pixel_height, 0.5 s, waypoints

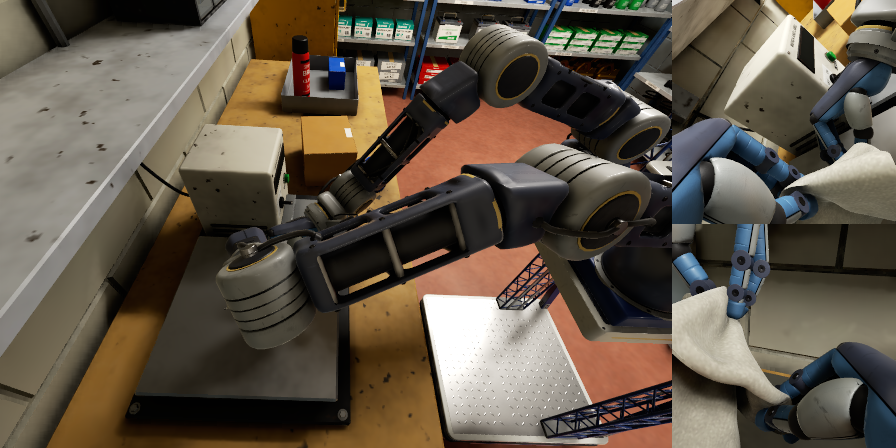R -92 487 308, -26 61 -75, -95 -30 8, 0, tips 13 35 106, 18 45 106, 4 43 106, -11 38 102. L -102 412 268, -9 98 19, 44 21 -87, 0, tips 14 -25 103, 18 -37 104, 4 -37 105, -11 -38 102. Camera 618, 4 75 66, 100 -5 0

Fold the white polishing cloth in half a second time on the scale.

R272267132502500502500t506544471i496472484m500487492r500500500 L256264206500495500500t504464480i496521487m501511493r500499500
